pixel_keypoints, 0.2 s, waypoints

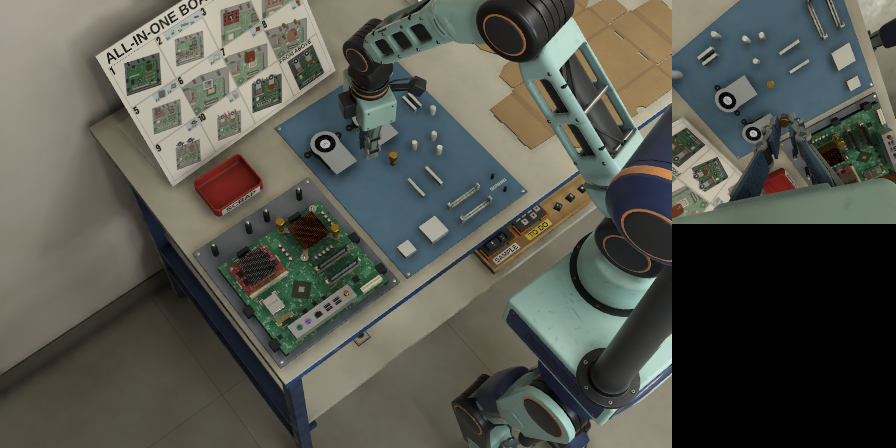R 58 -144 1655, 2 46 89, 36 82 -44, 15. Base. Camera 1521, -2 -47 -88

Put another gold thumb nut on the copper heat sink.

R514341493509395490519401497 B500500500
